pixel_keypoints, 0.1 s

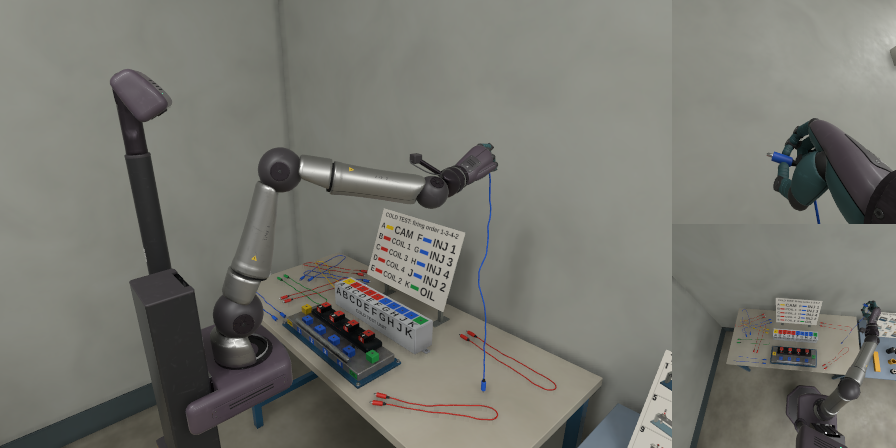R 388 -163 1104, 53 2 85, 59 -73 -35, 2, tips 17 34 106, 19 58 108, 6 45 63, -10 43 56, -22 42 51. Base. Camera 903, -4 -95 -32

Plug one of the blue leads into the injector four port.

R627414512637426510641420513t501507497i502492495m500500500r500500500l500500500 B500500500
